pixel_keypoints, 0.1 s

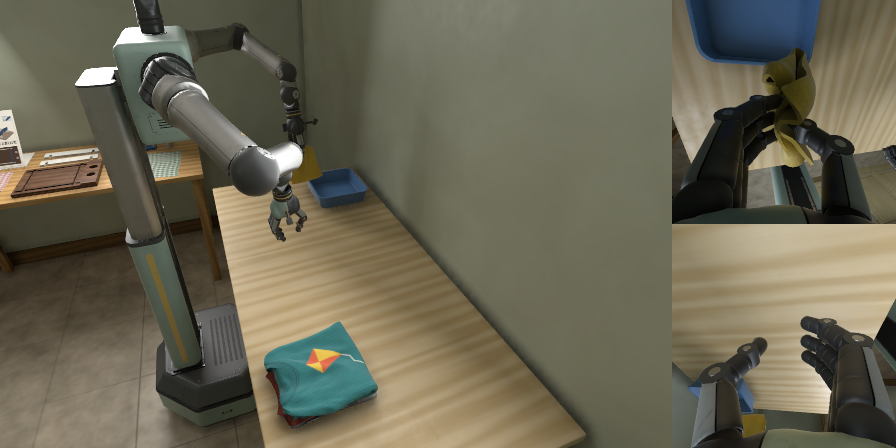R -153 21 1274, 5 72 70, -94 27 -21, 39, tips 0 -29 145, 23 27 147, 0 27 147, -23 28 147. L -145 -289 1588, 14 91 40, 33 34 -88, 9, tips 0 12 144, 23 -9 146, 0 -15 147, -23 -9 145. Base. Camera 897, 0 -82 -57

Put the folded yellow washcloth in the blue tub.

R448467500462503501443513499t500500500i500500500m500500500r500499500 L468348504474392509472391502t500489495i500504499m500510496r500505498 B500500500
